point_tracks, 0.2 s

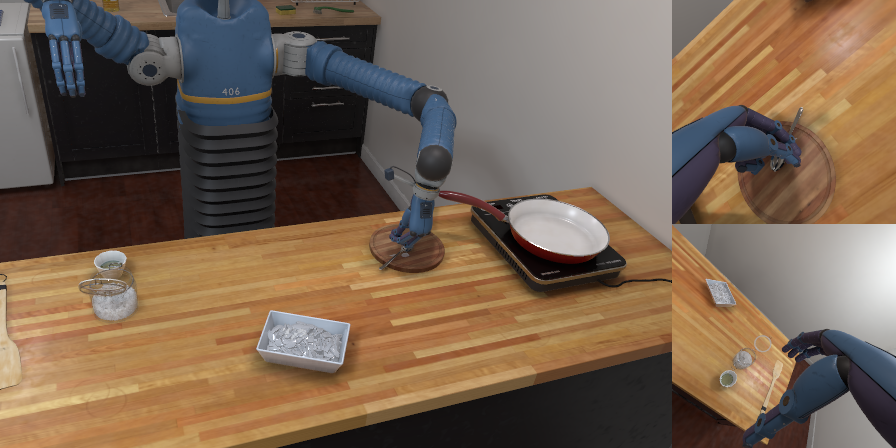R -550 -311 1309, -8 82 57, 33 56 -76, 116, tips 15 -27 139, 23 111 142, 6 111 142, -11 112 137. L 156 25 1610, -39 37 84, -19 -93 32, 0, tips 15 -37 143, 24 -46 143, 6 -45 142, -9 -32 65. Camera 1893, 8 -82 -57
0: (66.3, 19.4, 1.241)
1: (75.7, 64.7, 1.361)
2: (76.1, 89.0, 1.257)
3: (0.015, -0.027, 0.139)
4: (0.023, 0.111, 0.142)
5: (0.006, 0.111, 0.142)
6: (-0.011, 0.112, 0.137)
10: (418.3, 215.1, 1.509)
11: (394.1, 229.0, 1.614)
12: (395.8, 236.2, 1.607)
13: (0.015, -0.037, 0.143)
14: (0.024, -0.046, 0.143)
15: (0.006, -0.045, 0.142)
16: (-0.009, -0.032, 0.065)

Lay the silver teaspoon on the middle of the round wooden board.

10: (417.4, 220.7, 1.519)
11: (393.3, 234.2, 1.623)
12: (395.1, 241.3, 1.617)
13: (0.016, -0.039, 0.143)
14: (0.023, -0.044, 0.142)
15: (0.006, -0.043, 0.141)
